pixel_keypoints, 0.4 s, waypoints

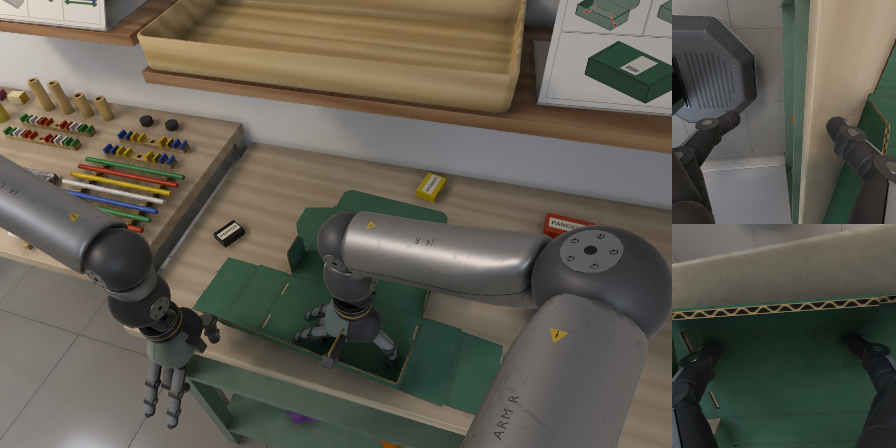R 35 222 797, 6 65 75, -92 -25 29, 108, tips 0 -65 144, 23 102 129, 0 61 145, -23 102 129. L -240 239 778, 9 60 79, 39 -75 53, 76, tips 0 47 145, 23 -103 129, 0 -46 146, -23 -103 129. Base. Camera 763, -6 -66 -75

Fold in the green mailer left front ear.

R515640520552707514489675516t500503501m500501502r500500500 L338658502379662503347741499t500500500i500500500m500501500r500500500 B500500500
